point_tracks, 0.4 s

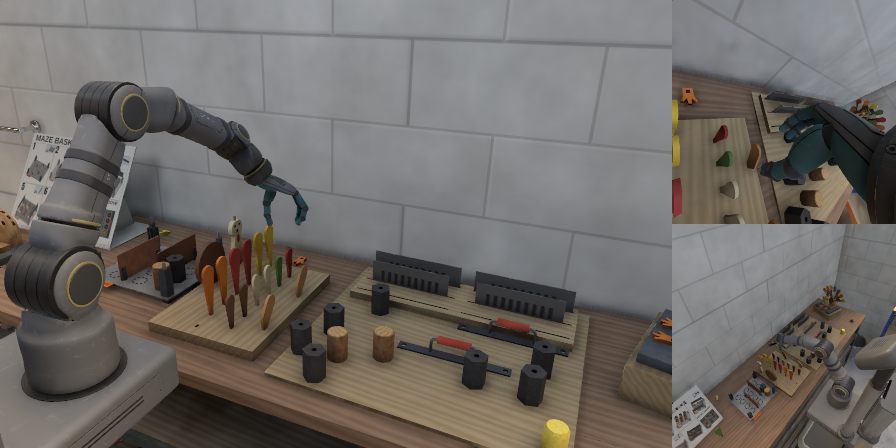R -117 -9 1232, -1 93 37, 97 -8 21, 50, tips 12 8 104, 18 70 105, 3 70 105. Base. Camera 657, 1 -93 -38
0: (281.3, 167.1, 1.188)
1: (267.4, 220.1, 1.225)
2: (298.2, 217.8, 1.239)
3: (0.012, 0.008, 0.104)
4: (0.018, 0.070, 0.105)
5: (0.003, 0.070, 0.105)
base: (0.000, 0.000, 0.000)

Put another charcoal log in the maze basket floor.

0: (331.5, 190.6, 1.177)
1: (315.9, 242.4, 1.219)
2: (347.2, 241.3, 1.225)
3: (0.013, 0.008, 0.104)
4: (0.018, 0.071, 0.105)
5: (0.003, 0.071, 0.105)
